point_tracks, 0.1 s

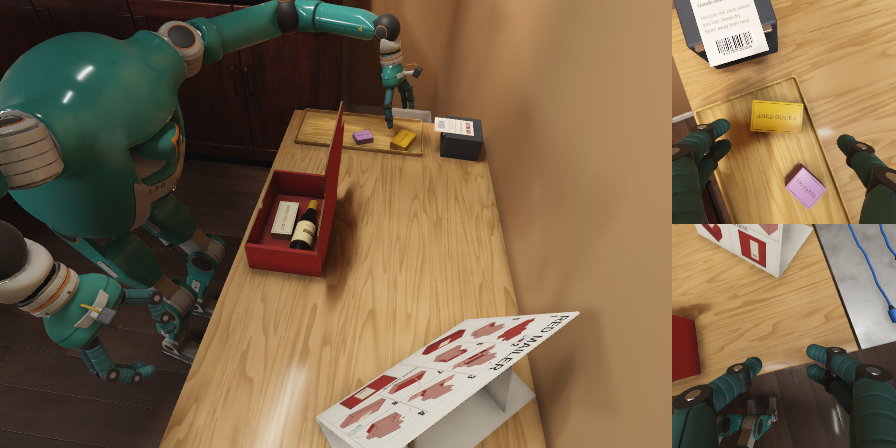R -259 173 545, 43 61 66, -34 79 -51, 45, tips 0 -31 146, 12 31 147, -12 31 147. L 188 -328 1142, 24 78 58, -52 61 -60, 109, tips 0 64 146, 12 -62 147, -12 -63 146. Base. Camera 1499, 3 -68 -73
0: (78.8, 305.2, 0.466)
1: (165.2, 324.0, 0.562)
2: (138.5, 367.7, 0.529)
3: (0.000, -0.031, 0.146)
4: (0.012, 0.031, 0.147)
5: (-0.012, 0.031, 0.147)
10: (392.2, 71.6, 1.072)
11: (388.8, 122.2, 1.103)
12: (407.2, 103.1, 1.181)
13: (0.000, 0.064, 0.146)
14: (0.012, -0.062, 0.147)
15: (-0.012, -0.063, 0.146)
base: (0.000, 0.000, 0.000)

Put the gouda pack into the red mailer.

0: (79.0, 305.3, 0.466)
1: (165.5, 323.9, 0.562)
2: (138.6, 368.0, 0.529)
4: (0.012, 0.032, 0.147)
10: (404.0, 70.6, 1.088)
11: (400.7, 120.4, 1.119)
12: (419.6, 101.8, 1.193)
13: (0.000, 0.064, 0.145)
14: (0.012, -0.062, 0.146)
15: (-0.012, -0.062, 0.146)
